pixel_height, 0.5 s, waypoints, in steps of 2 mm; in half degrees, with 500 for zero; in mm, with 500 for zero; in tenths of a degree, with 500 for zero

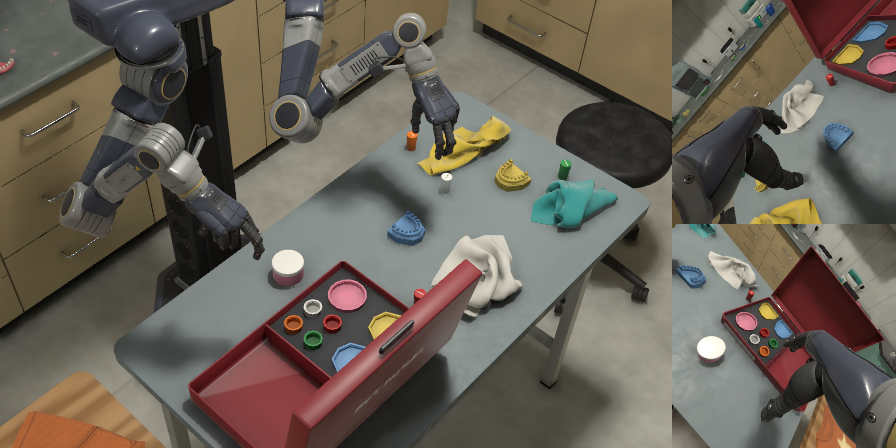R -195 1320 1149, 0 100 0, 91 1 -41, 96, tips 15 -12 123, 23 106 124, 6 106 125, -10 40 66, -21 39 59. L 200 1345 1453, -1 100 0, -55 -1 84, 74, tips 15 -1 124, 23 -91 125, 6 -90 125, -10 -40 66, -22 -39 60. Base. Camera 2353, 0 74 67, 100 0 0

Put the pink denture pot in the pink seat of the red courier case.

R263237487500485499500t500500500i499500500m500500500r500500500l500500500 L447143478500510499487t500491500i500506500m500506500r500500500l500500499 B500500500
